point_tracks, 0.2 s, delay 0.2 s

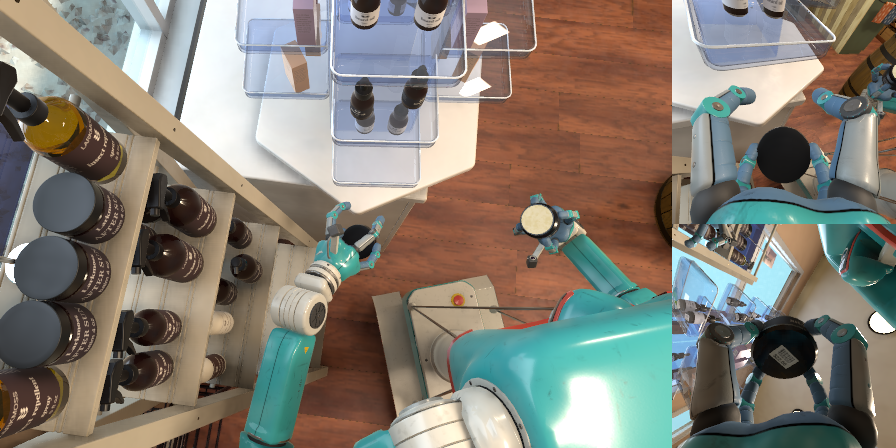R 396 -5 872, -61 -11 -78, 78 -28 -56, 60, tips 0 -37 122, 37 0 122, 0 37 122, -36 0 122. L 46 6 844, 49 -60 63, 66 -22 -72, 85, tips 0 47 123, 47 0 123, 0 -51 123, -51 0 123. Camera 1784, 0 -22 -98
0: (553.8, 226.8, 0.966)
1: (518.8, 226.0, 0.894)
2: (561.4, 214.3, 0.849)
3: (0.000, -0.037, 0.122)
4: (0.037, 0.000, 0.122)
5: (0.000, 0.037, 0.122)
6: (-0.036, 0.000, 0.122)
10: (327.8, 269.3, 0.768)
11: (380.1, 220.0, 0.806)
12: (341.0, 232.2, 0.882)
13: (0.000, 0.047, 0.123)
14: (0.047, 0.000, 0.123)
15: (0.000, -0.051, 0.123)
16: (-0.051, 0.000, 0.123)

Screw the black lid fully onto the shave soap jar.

0: (553.8, 226.7, 0.965)
1: (523.0, 215.2, 0.891)
2: (556.7, 225.6, 0.851)
3: (0.000, -0.003, 0.108)
4: (-0.010, 0.000, 0.094)
5: (0.003, -0.009, 0.095)
6: (0.009, 0.000, 0.096)
10: (373.3, 263.7, 0.771)
11: (432.9, 226.3, 0.798)
12: (397.9, 230.0, 0.872)
13: (0.000, 0.048, 0.123)
14: (0.048, 0.000, 0.123)
15: (0.000, -0.010, 0.113)
16: (-0.010, 0.000, 0.113)
